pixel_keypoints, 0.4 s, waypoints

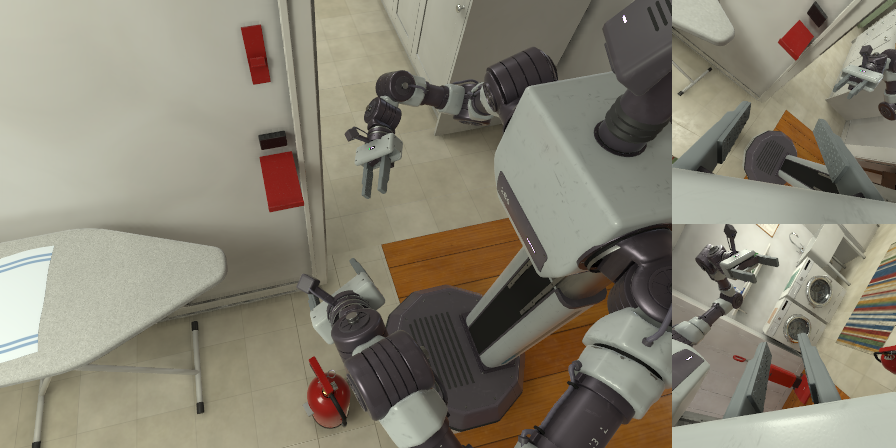R 85 -67 969, -13 89 -43, -72 21 66, 35. L -3 103 778, -17 -24 95, 79 -61 -1, 85. Camera 1863, 0 -51 -86

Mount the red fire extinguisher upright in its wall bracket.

R550343539546413586528410582 L511626500
